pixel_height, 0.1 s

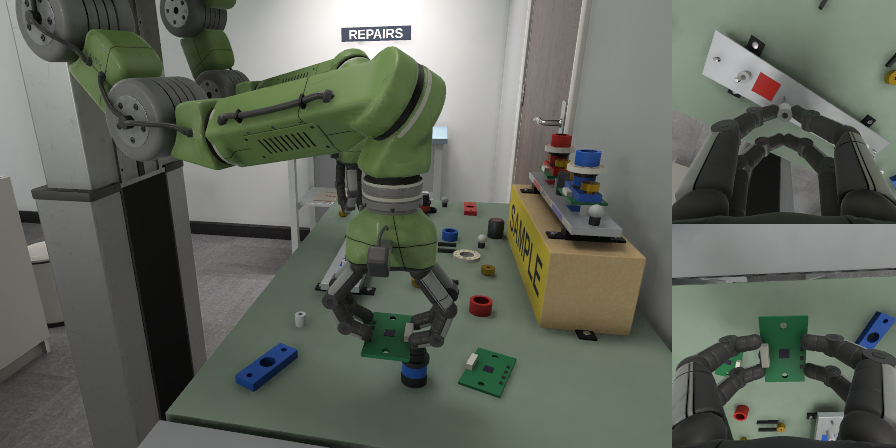R 55 284 443, 1 100 0, -97 1 23, 38, tips 18 -29 132, 18 24 129, -18 29 131, -18 -29 131. L 34 270 886, 0 100 -1, 30 -1 -95, 10, tips 18 14 146, 18 -12 146, -18 -5 143, -18 6 143. Base. Camera 366, -1 33 95, 100 2 0

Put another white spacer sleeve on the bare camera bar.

R389334082500500500499t500501500i500500500m500495498r500504499 L354209089500500500490t500489495i500518492m500511495r500490496 B500500500
